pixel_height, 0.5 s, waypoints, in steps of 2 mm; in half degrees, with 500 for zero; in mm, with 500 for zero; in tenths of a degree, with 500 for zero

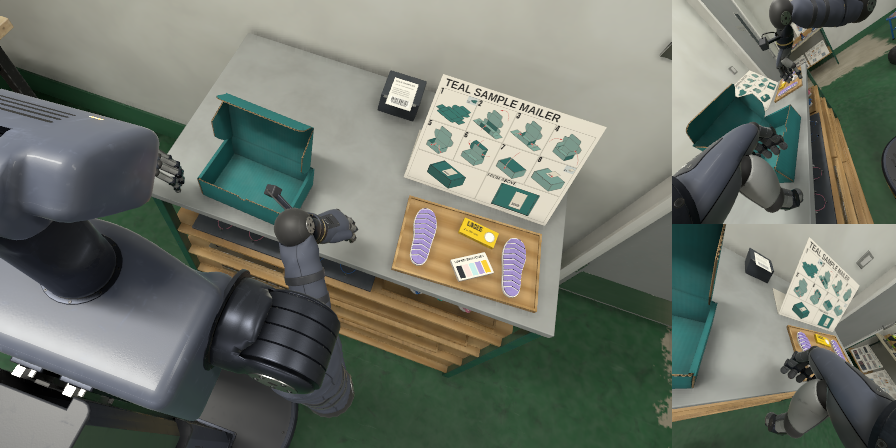R 65 909 437, 0 100 1, 80 0 60, 61, tips 15 9 124, 21 85 125, 4 85 125, -13 85 121, -27 87 109. L -322 894 540, 24 97 1, -97 24 -3, 60, tips 15 -9 125, 21 -84 125, 4 -84 125, -13 -85 121, -28 -87 109. Base. Camera 1856, 8 88 46, 100 -10 0

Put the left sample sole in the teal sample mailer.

R327238473499503500501t500500500i500499500m500500500r499500500l500500500 L161187481500500500501t500499500i500501500m500500500r500500500l501501500 B500500500
